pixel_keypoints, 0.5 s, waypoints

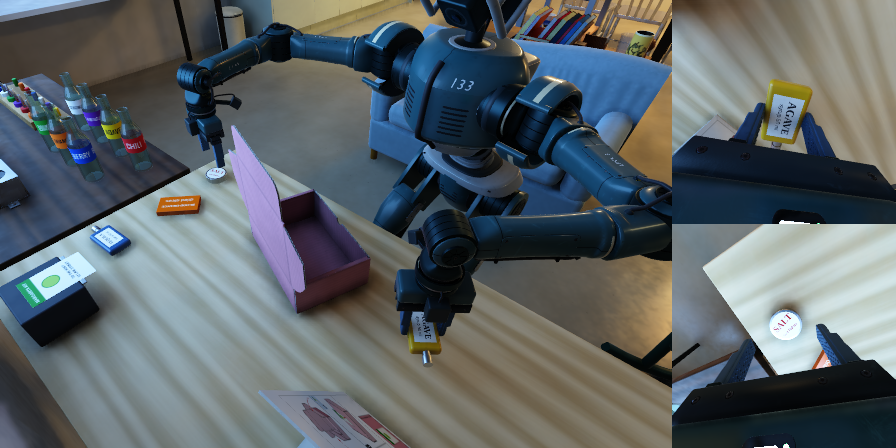R -331 -187 1064, -2 72 70, 60 57 -56, 86. L 146 173 669, -2 74 67, 100 3 0, 51. Base. Camera 671, 2 -73 -68

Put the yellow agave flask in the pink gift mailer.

R367334500 L528489592537573565509549601 B500500500
